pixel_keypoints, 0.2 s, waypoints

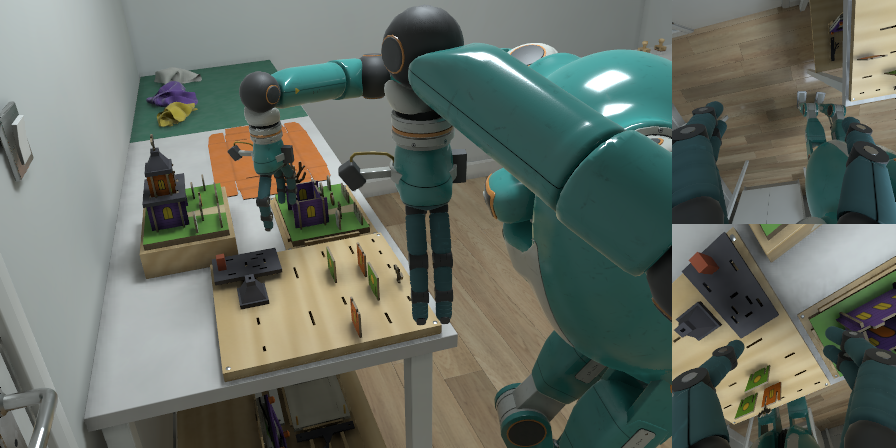R -114 -29 1177, 9 87 48, 26 -49 84, 90, tips 0 -54 146, 12 53 146, -12 53 147. L 94 47 650, 7 87 48, 1 -48 88, 126, tips 0 75 145, 12 -74 147, -12 -74 147. Base. Camera 631, -7 -88 -48

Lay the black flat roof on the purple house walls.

R421403489423511484435468493t500500500i500499500m500500500 B500500500
